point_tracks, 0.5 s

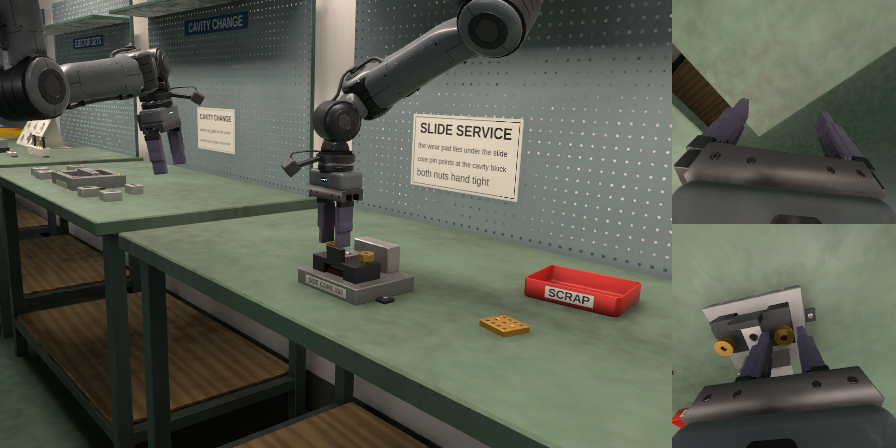R -3 25 1118, -2 98 20, -62 -17 76, 37. L -363 -133 1360, 13 95 28, -14 30 -94, 94. Base. Camera 336, 2 -98 -20
0: (334.7, 170.7, 1.094)
1: (343.4, 240.0, 1.097)
2: (324.0, 234.1, 1.140)
10: (157.5, 107.5, 1.326)
11: (158.4, 168.0, 1.306)
12: (178.9, 157.3, 1.414)
base: (0.000, 0.000, 0.000)

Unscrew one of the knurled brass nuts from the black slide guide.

0: (335.1, 172.6, 1.095)
1: (336.9, 240.0, 1.112)
2: (330.0, 237.9, 1.127)
10: (157.5, 107.4, 1.326)
11: (158.4, 168.0, 1.306)
12: (178.9, 157.3, 1.414)
